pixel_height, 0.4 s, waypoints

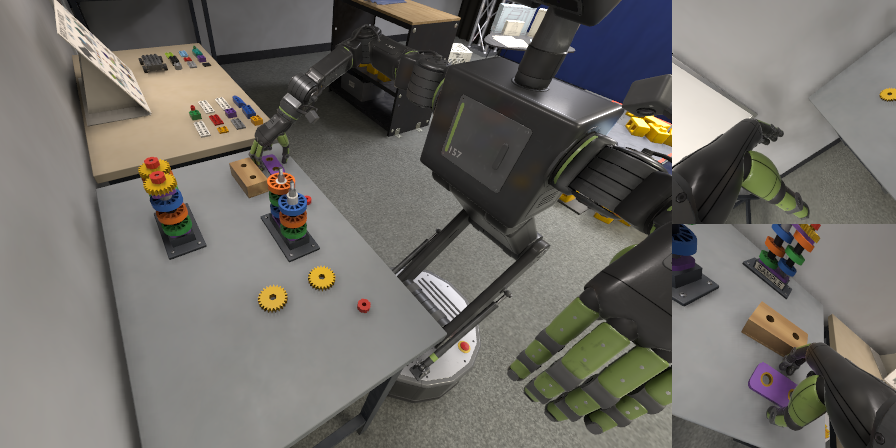R -148 550 784, 0 100 0, -88 0 -48, 56, tips 15 11 125, 24 82 125, 6 82 125, -10 40 66, -21 39 59. L 222 255 122, 0 100 0, 85 0 53, 96, tips 15 12 123, 21 -106 124, 4 -106 125, -13 -107 122, -28 -104 102. Base. Camera 565, 5 71 70, 100 -7 0

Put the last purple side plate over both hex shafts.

R272162012500500499490t501506499i500495500m500495500r500500500l500500500 L566339310500500500500 B500500500
